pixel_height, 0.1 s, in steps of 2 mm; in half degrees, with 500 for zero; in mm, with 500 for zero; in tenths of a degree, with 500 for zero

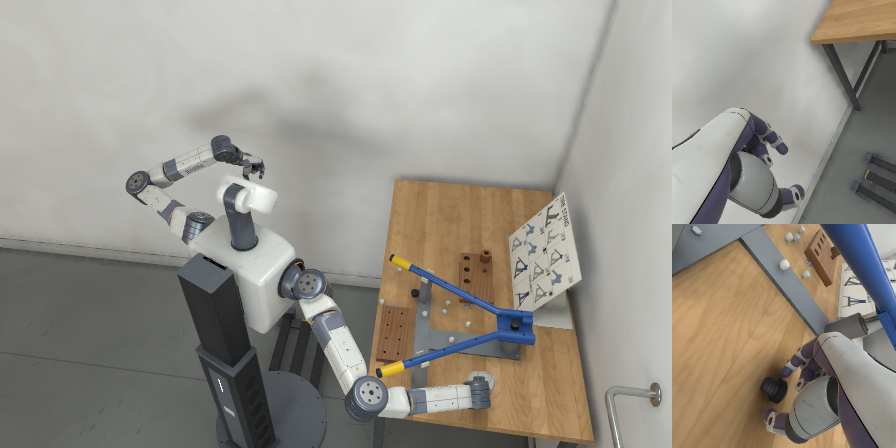R 397 1604 872, 24 97 -4, 17 0 98, 25, tips 15 19 124, 15 75 125, 6 43 74, -10 40 66, -21 40 59. L -343 1342 1634, 0 100 0, -68 0 -73, 24, tips 15 -19 124, 15 -74 125, 6 -43 74, -10 -40 66, -21 -39 60. Base. Camera 2425, -2 70 72, 100 3 0

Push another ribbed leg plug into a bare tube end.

R477396410497499480499t499500500i500499500m500500500r500500500l500500499 L254178541500500500501t500500500i499500501m500500499r500500500l500500500 B500500500
